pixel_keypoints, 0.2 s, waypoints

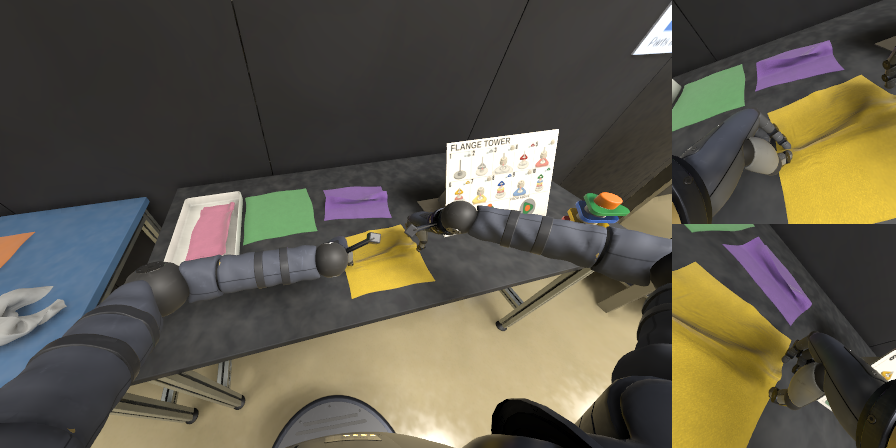R 245 52 703, 9 69 72, -27 -68 68, 28, tips 15 17 125, 15 76 126, 7 43 74, -10 40 66, -22 39 59. L 44 110 677, 36 58 73, 28 68 -68, 0, tips 13 -39 123, 17 -53 125, 7 -45 63, -10 -43 56, -22 -42 50. Base. Head -8 46. Camera 580, 0 -70 -72

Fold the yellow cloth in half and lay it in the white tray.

R584484501579532505573518496t500505500i500495500m500500500r500500500l500500500 L499521500t503493498i501506497m500501501r500500500l500500500 B500500500
